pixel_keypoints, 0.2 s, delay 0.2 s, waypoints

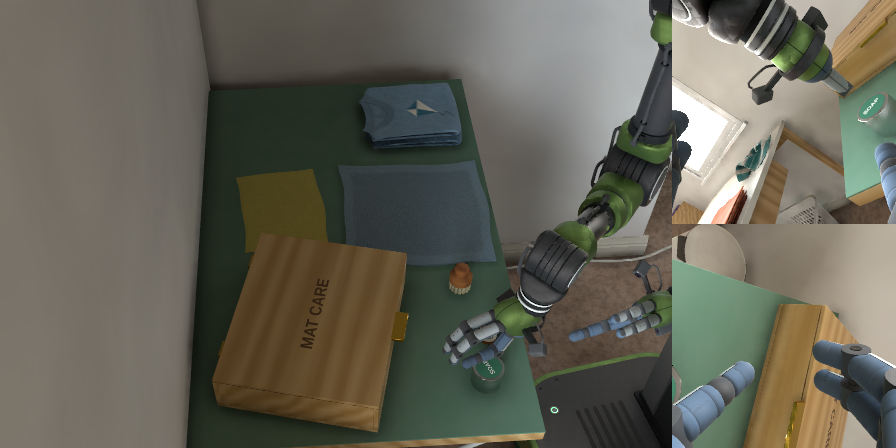R 210 221 1443, -75 61 24, -54 -38 -75, 41, tips 0 -30 145, 12 29 147, -12 29 147. L 434 175 1430, -93 27 -27, -21 23 95, 126, tips 0 75 145, 12 -74 147, -12 -74 147. Base. Camera 1349, -1 -66 -75

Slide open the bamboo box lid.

R682632501632702502615686500t500500500i500501500m500501500 L819623501739663501783646501 B508523453
